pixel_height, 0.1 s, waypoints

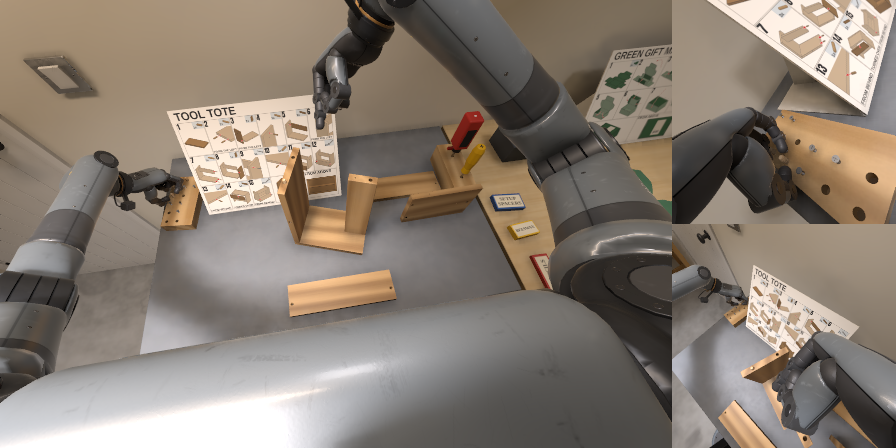R -20 306 357, -18 77 -61, -45 48 75, 0, tips 23 43 81, 23 47 124, 6 44 75, -13 40 67. L -511 666 447, 2 100 4, -45 4 -89, 8, tips 18 -29 107, 25 -63 109, 6 -44 75, -13 -40 66. Base. Head -9 62. Camera 698, 0 89 46, 100 0 0

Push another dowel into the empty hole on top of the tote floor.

R323121393t502499499i500501500m500500500r500500500 L172195032500500500501t499500501i500500500m500500500r500500500 B500500500 E500499
